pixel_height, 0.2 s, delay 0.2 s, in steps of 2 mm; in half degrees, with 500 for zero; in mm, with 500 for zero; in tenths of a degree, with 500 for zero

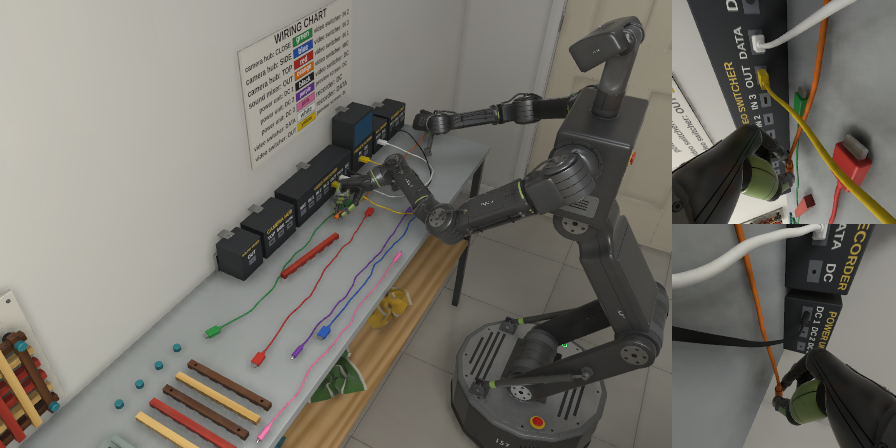R 341 1033 1878, 47 55 69, -83 1 56, 0, tips 15 36 124, 16 58 126, 7 44 64, -10 41 57, -22 42 51. L -2 1032 1360, -47 56 -68, 82 1 -57, 0, tips 14 -37 124, 20 -57 126, 6 -44 64, -9 -41 57, -21 -40 52. Base. Camera 1911, -1 62 78, 100 1 0

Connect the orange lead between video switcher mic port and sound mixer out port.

R437116470500500500500t502512496i502489497m500501499r499501499l500500499 L356199471500500499500t504482493i499518493m500499498r499497499l500499499 B500500500
